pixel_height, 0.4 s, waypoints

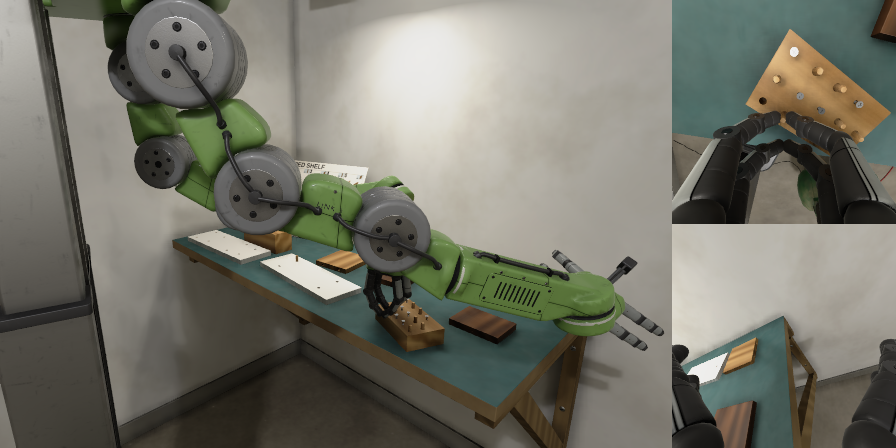R 498 360 746, 58 32 75, 60 45 -66, 126, tips 18 -101 127, 18 102 129, -18 102 129, -18 -102 129. L 114 449 870, 0 100 0, 80 0 -59, 3, tips 18 8 147, 18 -11 147, -18 -6 146, -18 6 146. Base. Camera 503, 0 28 96, 100 0 0

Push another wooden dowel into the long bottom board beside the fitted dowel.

R596296144t500500500i500500500m500500500r500500500 L385306057500500500497t500491496i500512495m500509496r500491496 B500500500
